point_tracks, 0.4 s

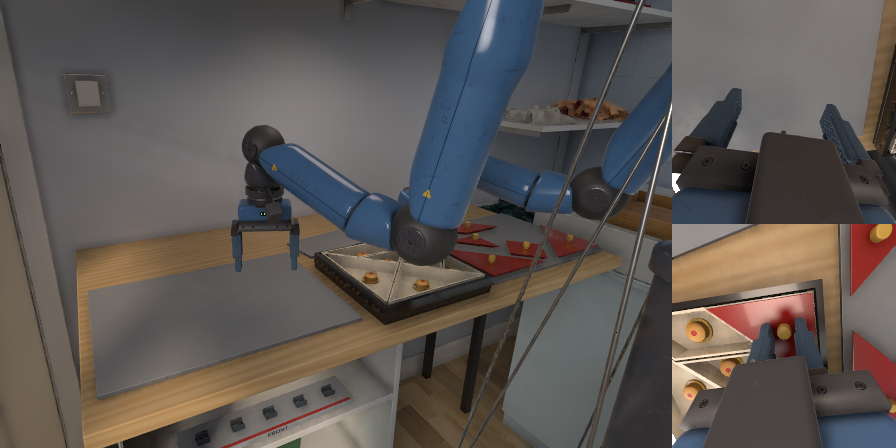R 177 28 1068, -18 81 56, 85 -16 50, 26. L -134 75 830, -3 94 33, 99 -1 14, 94. Base. Camera 438, 3 -94 -33
0: (420.4, 193.2, 1.001)
1: (399.2, 235.9, 1.057)
2: (413.5, 232.6, 1.080)
10: (264.1, 202.1, 0.790)
11: (295.1, 260.9, 0.838)
12: (235.3, 262.5, 0.823)
base: (0.000, 0.000, 0.000)

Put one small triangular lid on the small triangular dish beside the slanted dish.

0: (424.0, 181.6, 0.996)
1: (402.9, 225.5, 1.050)
2: (416.7, 222.2, 1.074)
10: (264.3, 202.1, 0.790)
11: (295.2, 261.0, 0.838)
12: (235.4, 262.4, 0.823)
